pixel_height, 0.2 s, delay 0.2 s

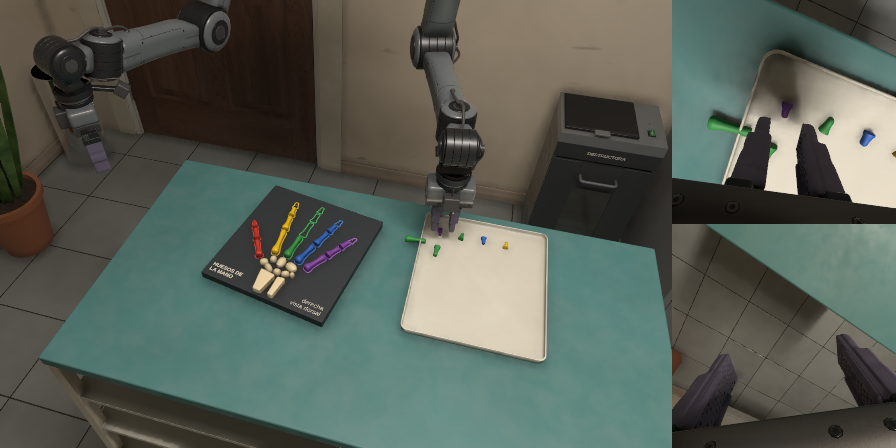R -493 706 897, 0 100 0, 46 0 -89, 94. L 234 845 826, 0 100 1, 100 0 -9, 27. Base. Camera 892, 0 72 70, 100 0 0

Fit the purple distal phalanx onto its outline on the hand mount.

R096150187 L441224045499500500500
